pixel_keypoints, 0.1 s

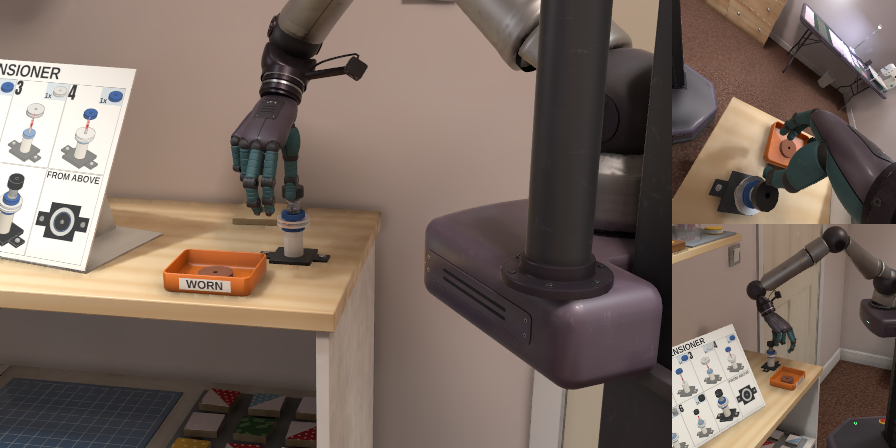R -82 -36 1292, 1 95 31, -36 29 -89, 56, tips 23 16 124, 23 86 125, 6 86 126, -10 41 66, -21 39 60. Base. Camera 1266, 0 -95 -30

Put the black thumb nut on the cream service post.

R432327514445443515422466512t489495500i500499500m500500500r500500500l500500500 B500500500
